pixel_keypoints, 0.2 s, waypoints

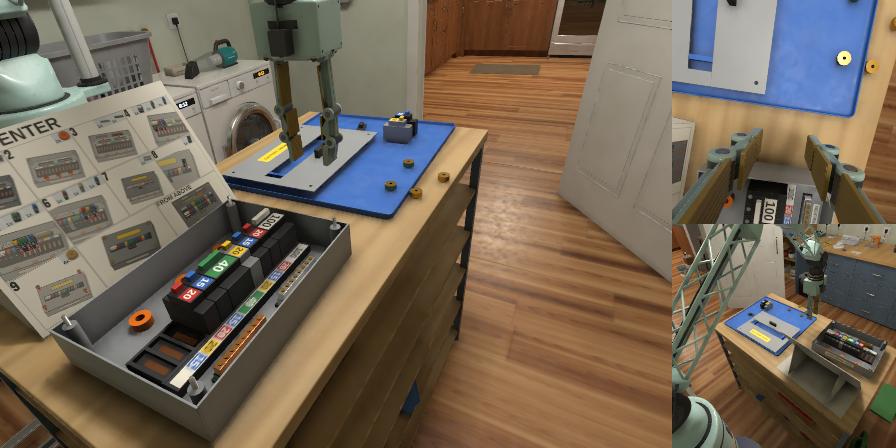R -45 -140 725, 8 84 54, 89 19 -42, 60. Base. Camera 1312, -9 -83 -55

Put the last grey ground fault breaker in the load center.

R485272560474365555510371558 B500500500
